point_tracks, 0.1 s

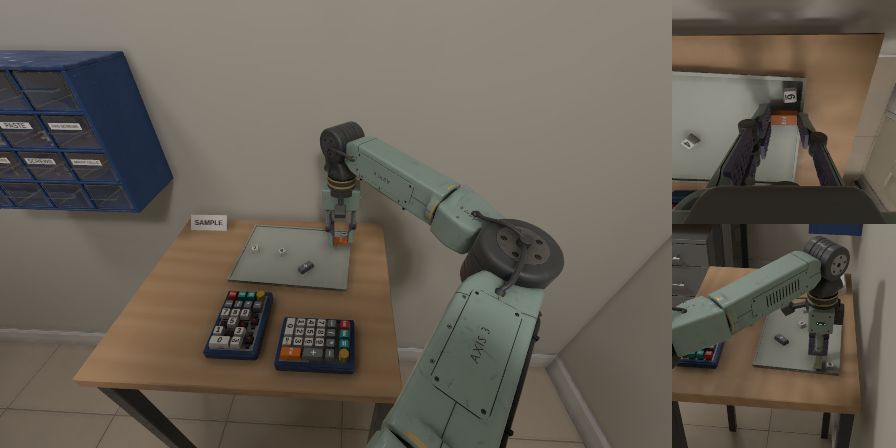R 13 28 727, 0 78 62, 100 4 -5, 34. Base. Camera 510, 0 -78 -62
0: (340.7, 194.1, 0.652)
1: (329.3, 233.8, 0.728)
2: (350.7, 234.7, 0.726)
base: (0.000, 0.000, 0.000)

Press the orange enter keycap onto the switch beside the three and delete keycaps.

0: (338.3, 188.4, 0.631)
1: (327.8, 229.5, 0.708)
2: (347.9, 231.1, 0.704)
